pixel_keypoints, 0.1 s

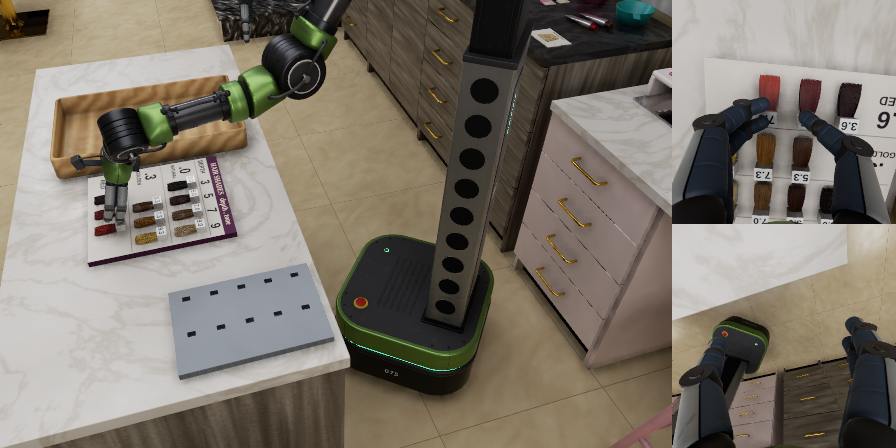R -275 -605 1803, -2 74 67, -10 -67 74, 126, tips 0 -75 146, 12 74 147, -12 74 147. L -468 -32 1228, -29 78 56, -30 -62 72, 32, tips 0 25 146, 12 -24 147, -12 -24 146. Base. Camera 845, 0 -75 -67

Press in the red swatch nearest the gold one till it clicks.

R407149500 L284411507279470507279492507t500500500i500500500m500499500 B500500500
